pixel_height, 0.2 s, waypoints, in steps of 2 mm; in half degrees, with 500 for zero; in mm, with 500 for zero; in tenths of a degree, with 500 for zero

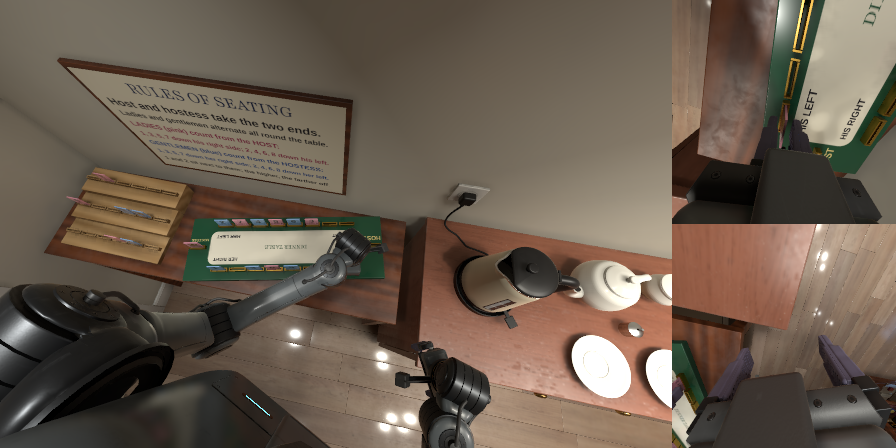R 221 738 -92, 0 100 0, 23 0 -97, 94. L 40 809 184, 0 100 0, -1 0 100, 20. Base. Camera 1674, 0 93 37, 100 0 0

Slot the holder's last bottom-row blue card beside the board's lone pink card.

R424368468 L347263443500500499500 B500500500
